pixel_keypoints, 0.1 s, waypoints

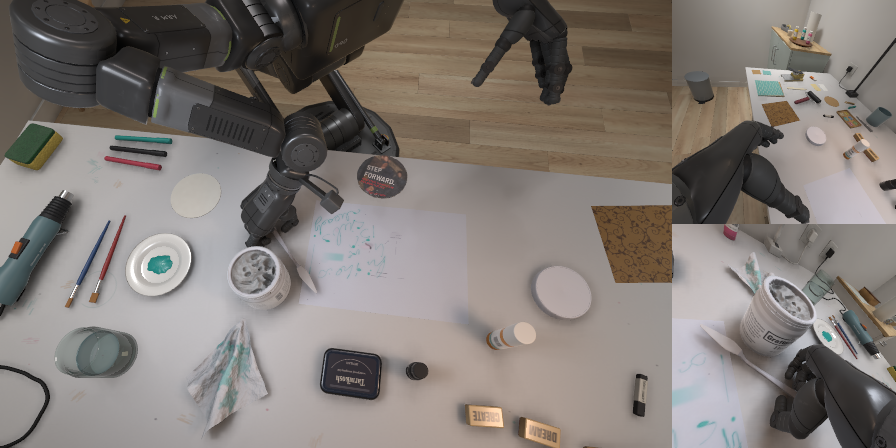R -116 25 689, 5 42 91, -80 56 -21, 14, tips 17 26 107, 17 67 107, 6 43 75, -10 40 66, -21 39 60. L 272 -206 529, -20 91 35, -98 -20 -3, 96, tips 15 12 123, 21 -106 124, 4 -106 125, -13 -107 122, -28 -104 102. Camera 1381, -4 -40 -91

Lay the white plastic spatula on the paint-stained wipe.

R426476504446512502435524504t501505499i501494500m500500500r500500500l500500499 L711160500641282500715307500
